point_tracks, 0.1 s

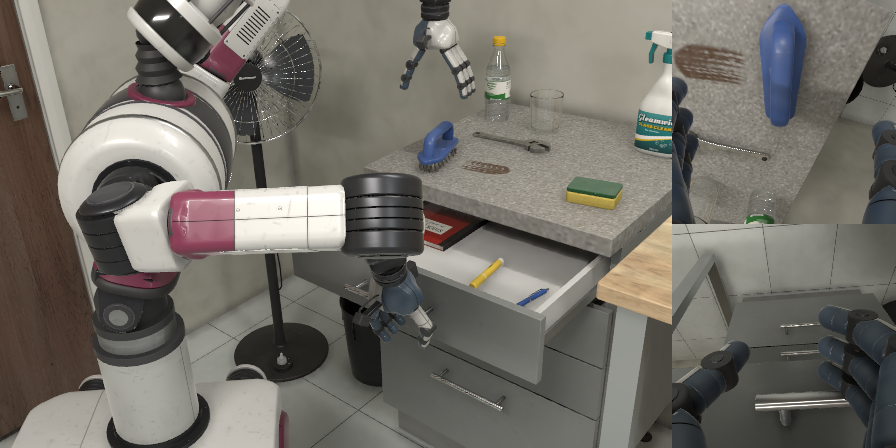R 128 197 1314, 25 75 61, -73 -27 63, 49, tips 0 -34 145, 23 32 146, 0 32 146, -23 32 146. L 219 -304 1604, 7 89 45, -86 -18 48, 126, tips 0 76 145, 23 -74 147, 0 -74 147, -23 -74 147. Camera 1518, -7 -89 -45
0: (393.2, 285.8, 1.241)
1: (421.8, 339.6, 1.293)
2: (391.3, 325.6, 1.336)
3: (0.000, -0.034, 0.145)
4: (0.023, 0.032, 0.146)
5: (0.000, 0.032, 0.146)
6: (-0.023, 0.032, 0.146)
10: (434.2, 29.6, 1.549)
11: (404.7, 81.8, 1.639)
12: (466.1, 87.6, 1.568)
13: (0.000, 0.076, 0.145)
14: (0.023, -0.074, 0.147)
15: (0.000, -0.074, 0.147)
16: (-0.023, -0.074, 0.147)

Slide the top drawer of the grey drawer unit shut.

0: (409.9, 275.8, 1.272)
1: (439.3, 326.6, 1.326)
2: (408.8, 313.2, 1.370)
3: (0.000, -0.035, 0.146)
4: (0.023, 0.033, 0.146)
5: (0.000, 0.033, 0.146)
6: (-0.023, 0.033, 0.146)
10: (434.5, 30.1, 1.551)
11: (404.9, 82.3, 1.641)
12: (466.3, 88.1, 1.570)
14: (0.023, -0.074, 0.146)
15: (0.000, -0.074, 0.146)
16: (-0.023, -0.074, 0.146)
